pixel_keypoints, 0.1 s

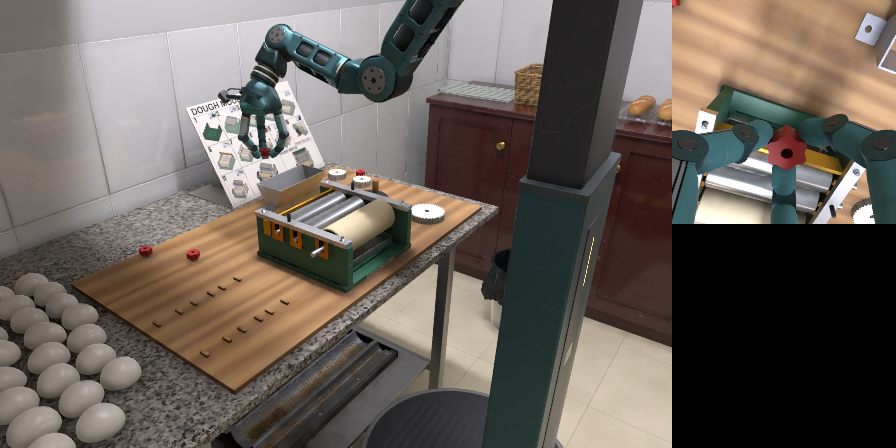R -166 -169 1279, 1 90 44, 75 -30 59, 24, tips 0 -18 152, 19 11 152, -18 11 152. Base. Camera 644, -1 -90 -44

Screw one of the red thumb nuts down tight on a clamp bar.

R444322521443400525451394518t500510496i482494492m518494491 B500500500
